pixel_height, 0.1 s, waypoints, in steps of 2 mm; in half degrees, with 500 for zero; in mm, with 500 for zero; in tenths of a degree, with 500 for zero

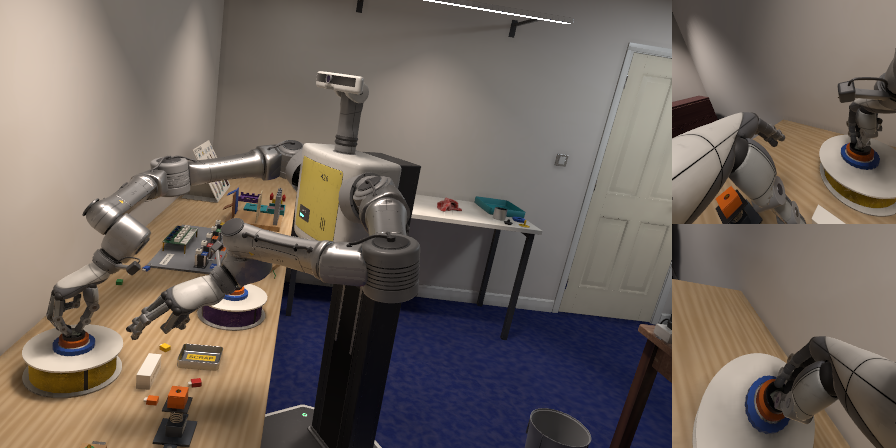R -496 603 1002, -1 100 -2, -85 -2 -53, 5, tips 17 42 132, 25 63 134, 7 63 133, -11 43 66. L -294 540 947, -50 86 8, 51 21 84, 104, tips 9 10 133, 25 -113 135, 7 -113 135, -11 -44 71. Base. Camera 1513, 4 27 96, 99 -14 0

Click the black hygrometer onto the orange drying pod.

R074332449502501499509t499494502i500502501m500503501r500501500 L157326486500500500499t500499500i501499500m500500500r500500498 B500500500
